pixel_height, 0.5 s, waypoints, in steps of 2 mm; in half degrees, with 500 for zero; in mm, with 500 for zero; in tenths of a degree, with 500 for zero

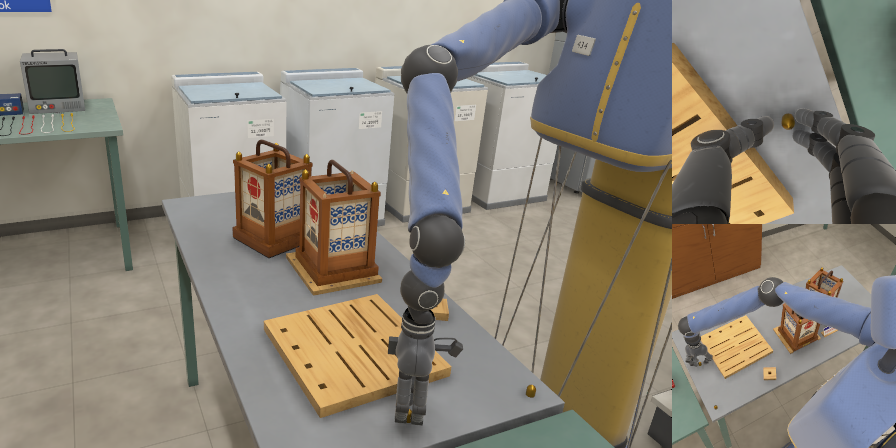R 170 791 882, 0 100 0, -11 0 -99, 26, tips 0 -25 177, 15 23 178, -15 23 178. Base. Camera 1620, 2 42 91, 100 -4 0

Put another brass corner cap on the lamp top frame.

R408407412500500500489t500507500i500494500m500493500 B500500500
